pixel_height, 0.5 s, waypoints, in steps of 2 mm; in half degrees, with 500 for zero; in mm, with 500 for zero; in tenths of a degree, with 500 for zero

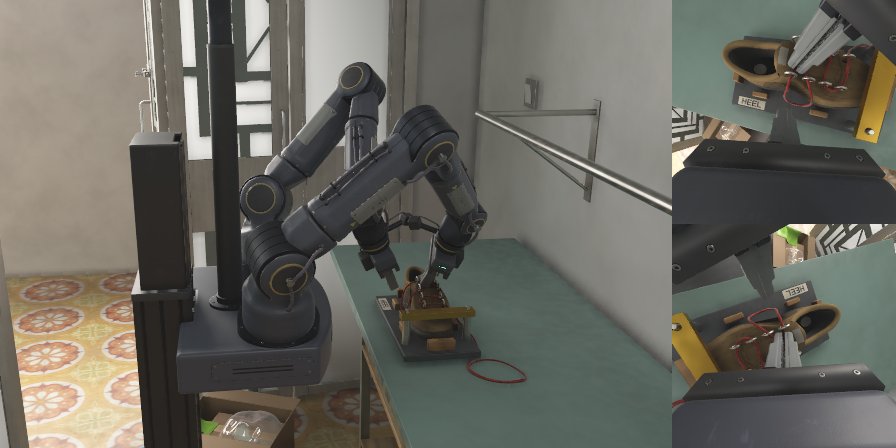R 209 630 1597, -29 85 44, 17 -41 90, 3. L 131 638 1593, 34 88 33, 27 25 -93, 0. Base. Camera 1535, 0 30 95, 100 0 0

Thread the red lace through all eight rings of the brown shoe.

R425275456500483481497 L391281449478513492516 B500500500
